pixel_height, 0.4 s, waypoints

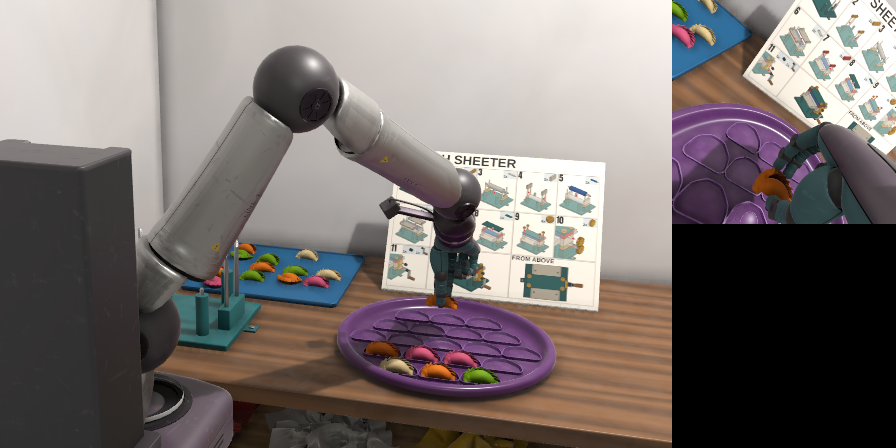R 196 466 1182, 0 100 0, 23 0 97, 26, tips 15 25 124, 23 67 125, 7 66 125, -9 41 61, -21 40 55. Base. Camera 547, 1 28 96, 100 -3 0

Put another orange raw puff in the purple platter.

R495323069500499500485t501504499i500499500m500499500r500500500l500500500 B500500500
